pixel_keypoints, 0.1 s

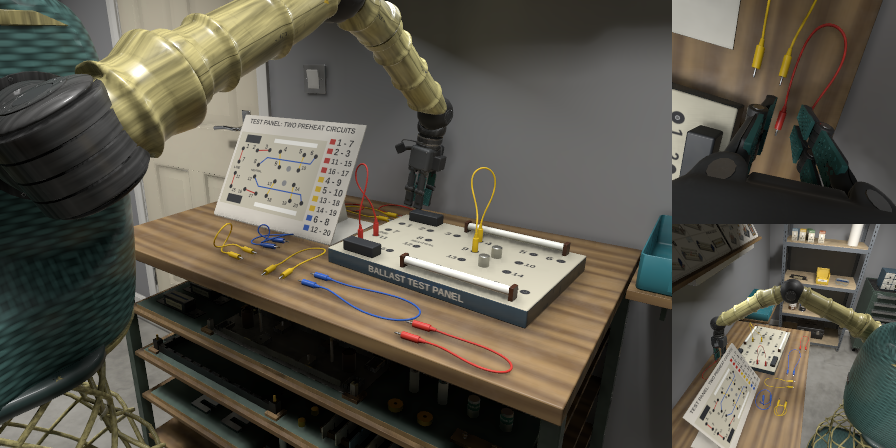R 217 -67 1352, -11 89 43, 64 -27 72, 30. Base. Camera 441, -2 -95 -33

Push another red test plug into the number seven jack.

R587404506 B500500500
